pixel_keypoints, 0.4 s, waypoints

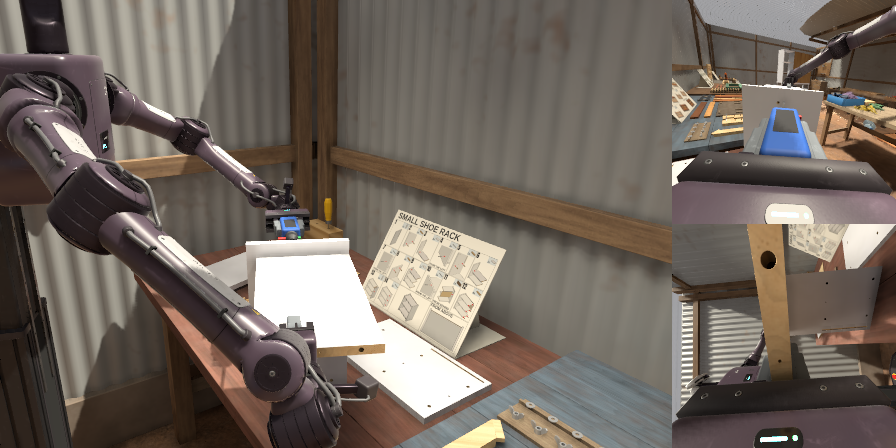R -64 163 767, -13 -32 94, 0 95 32, 16. L -108 18 1182, 16 28 -95, -99 5 -15, 42. Base. Camera 711, 1 -95 -31

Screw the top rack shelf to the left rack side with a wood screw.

R465717518457642519458659512 L450490487443513486465511485 B500499500
